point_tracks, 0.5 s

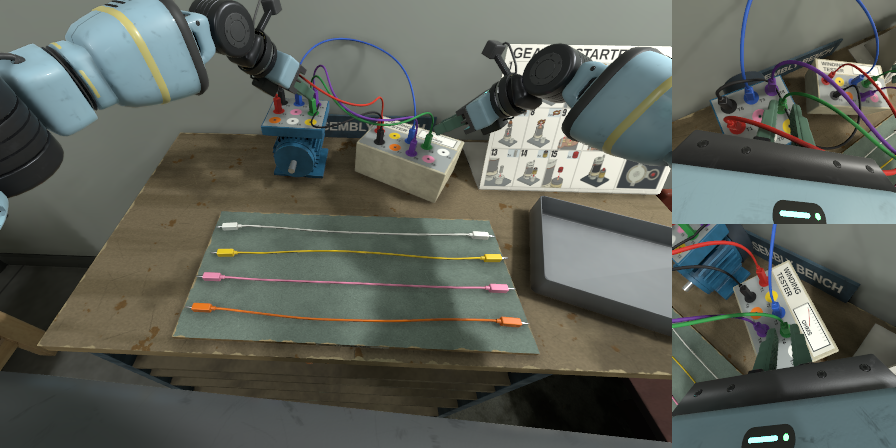R 230 -207 612, -49 7 87, 71 -54 44, 18. L -69 -280 606, 47 4 88, 74 52 -42, 18. Base. Camera 1348, 0 -63 -77
0: (498.7, 100.3, 0.507)
1: (438.2, 128.9, 0.603)
2: (448.1, 121.8, 0.620)
10: (262.7, 59.1, 0.501)
11: (308.8, 92.8, 0.598)
12: (296.1, 86.9, 0.614)
base: (0.000, 0.000, 0.000)

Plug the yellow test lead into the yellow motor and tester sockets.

0: (517.9, 99.5, 0.470)
1: (457.5, 141.8, 0.570)
2: (466.1, 132.0, 0.586)
10: (237.2, 54.8, 0.451)
11: (283.5, 106.2, 0.553)
12: (272.0, 97.2, 0.568)
